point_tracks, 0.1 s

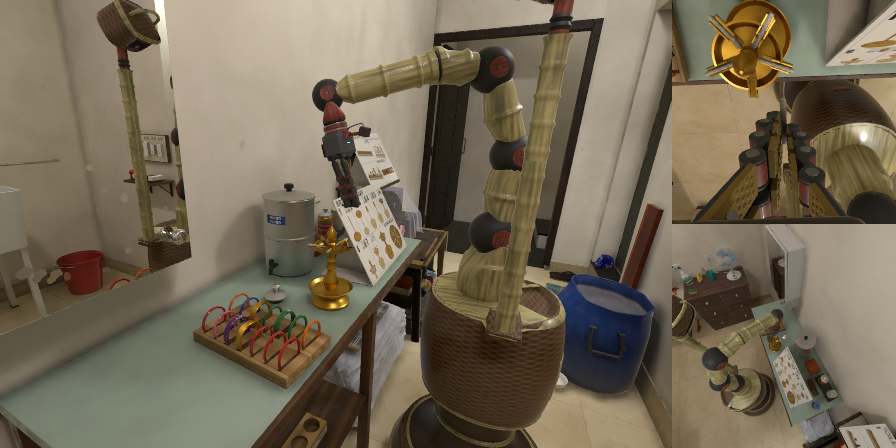R 45 -66 920, 24 96 17, 44 -26 86, 4. Base. Camera 501, 2 -96 -29
0: (341.1, 155.1, 0.900)
1: (349.5, 199.6, 0.910)
2: (353.1, 197.9, 0.930)
base: (0.000, 0.000, 0.000)

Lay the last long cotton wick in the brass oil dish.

0: (345.5, 167.7, 0.869)
1: (354.6, 213.5, 0.879)
2: (357.5, 211.8, 0.896)
